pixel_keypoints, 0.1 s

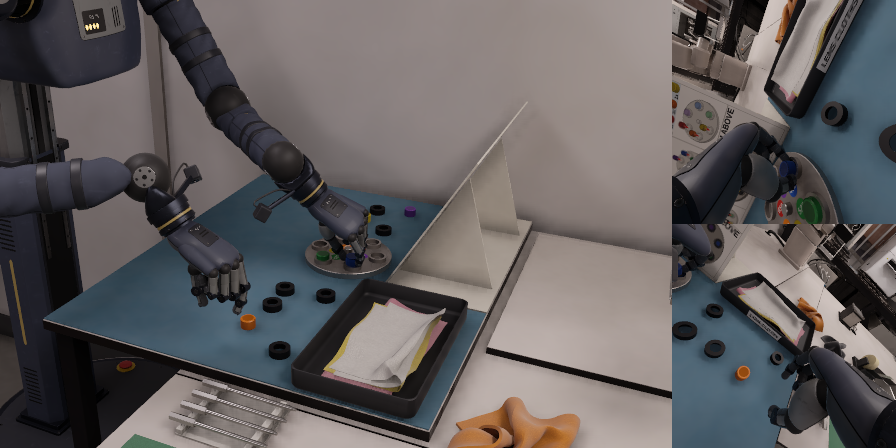R -179 121 1169, -2 91 41, 94 16 -31, 27, tips 15 18 124, 15 76 126, 6 44 74, -10 41 66, -22 39 60. L 28 62 1403, 23 69 68, -81 -25 52, 10, tips 14 -29 125, 15 -63 126, 6 -45 63, -10 -43 56, -22 -41 51. Base. Camera 670, 2 -91 -41

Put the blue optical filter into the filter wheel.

R380510500371612499396620501t500499500i500501500m500500500r500500499l500500500 L499483501509548499518553503t501489498i502511497m500500500r500501500l501501500 B500500500
